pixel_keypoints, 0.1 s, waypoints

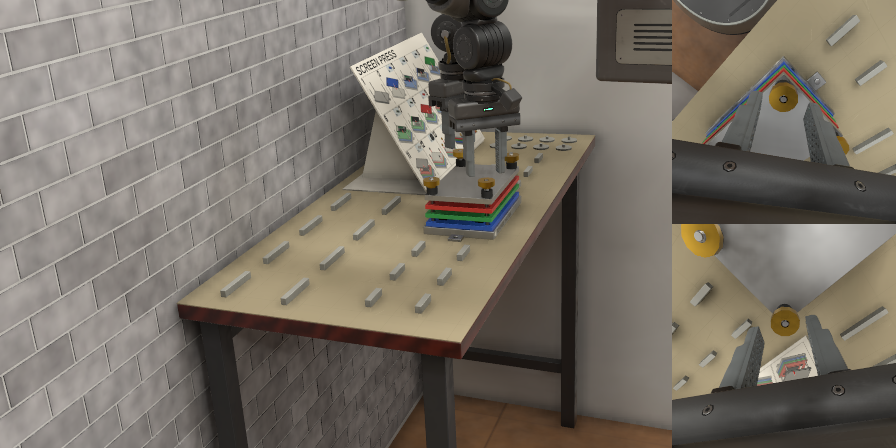R 240 -164 1661, 9 93 35, -80 27 -53, 42. L 256 -98 1476, 8 94 34, -99 13 -11, 42. Base. Camera 569, -9 -93 -35

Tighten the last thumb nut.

R620280500634367500610377500 L645311500630417500664411500
